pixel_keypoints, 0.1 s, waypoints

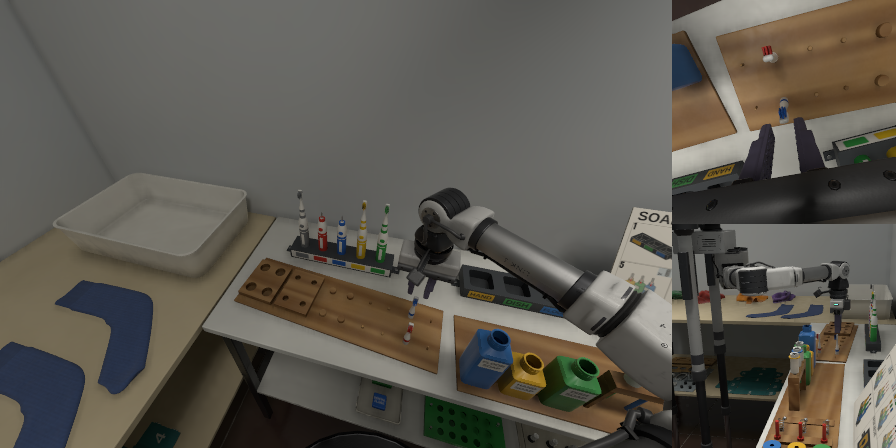R 184 147 623, 0 76 65, -94 -22 26, 23. Base. Camera 1426, 0 -76 -65

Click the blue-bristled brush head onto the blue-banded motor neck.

R589561546 B500500500
